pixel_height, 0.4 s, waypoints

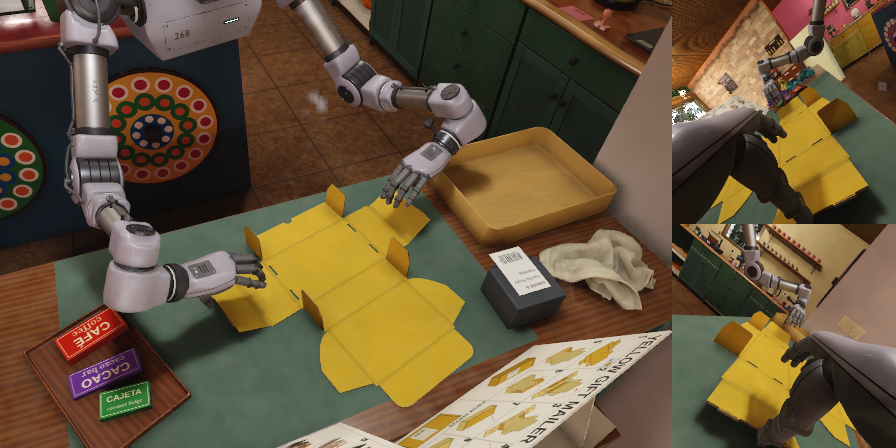R -162 803 599, 30 93 22, 75 -37 55, 91, tips 15 -6 124, 25 99 125, 5 103 125, -16 101 122, -38 96 106. L 195 801 879, -28 93 -24, 71 36 61, 96, tips 15 11 123, 25 -100 126, 5 -103 125, -16 -103 122, -39 -100 104. Base. Camera 888, 4 72 69, 100 -5 0

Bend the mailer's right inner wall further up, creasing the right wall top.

R226287082500500500467t500518500i498483500m500483500r502483500l502488503 L374200110500500500472t500487501i498517500m500517500r502516500l503511505 B501500500
